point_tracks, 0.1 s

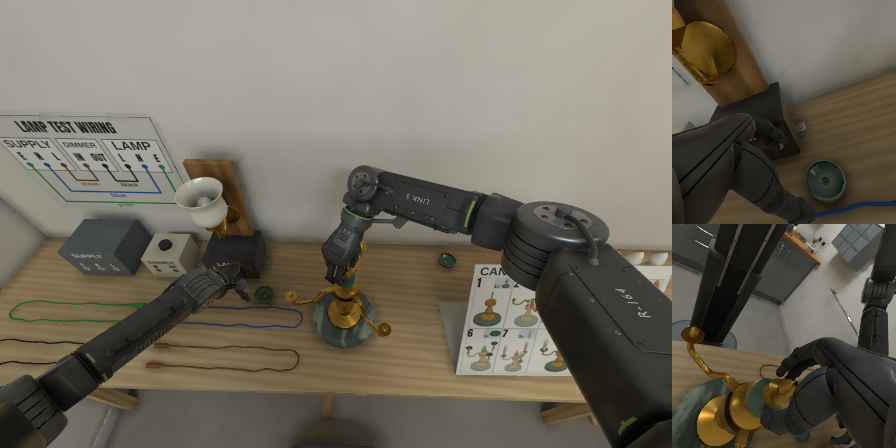R 20 104 628, 3 65 76, -62 60 -50, 39, tips 13 13 104, 20 65 105, 5 64 105, -8 34 56, -18 33 50. L -243 165 788, 30 58 76, 22 73 -65, 70, tips 12 2 105, 20 -80 105, 5 -80 106, -8 -34 55, -18 -32 50. Base. Head 3 49. Camera 1583, 0 -66 -75
0: (344.0, 236.8, 0.537)
1: (352.2, 261.7, 0.643)
2: (335.9, 280.3, 0.614)
3: (0.013, 0.013, 0.104)
4: (0.020, 0.065, 0.105)
5: (0.005, 0.064, 0.105)
6: (-0.008, 0.034, 0.056)
7: (-0.018, 0.033, 0.050)
10: (219.2, 262.7, 0.697)
11: (246.3, 298.3, 0.759)
12: (245.5, 269.9, 0.817)
13: (0.012, 0.002, 0.105)
14: (0.020, -0.080, 0.105)
15: (0.005, -0.080, 0.106)
16: (-0.008, -0.034, 0.055)
17: (-0.018, -0.032, 0.050)
base: (0.000, 0.000, 0.000)
head: (0.051, 0.850)

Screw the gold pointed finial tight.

0: (344.5, 237.4, 0.536)
1: (352.7, 262.3, 0.642)
2: (336.3, 280.8, 0.613)
3: (0.013, 0.014, 0.104)
10: (219.1, 262.7, 0.697)
11: (246.2, 298.2, 0.759)
12: (245.4, 269.9, 0.817)
16: (-0.008, -0.034, 0.054)
17: (-0.018, -0.032, 0.049)
head: (0.049, 0.849)
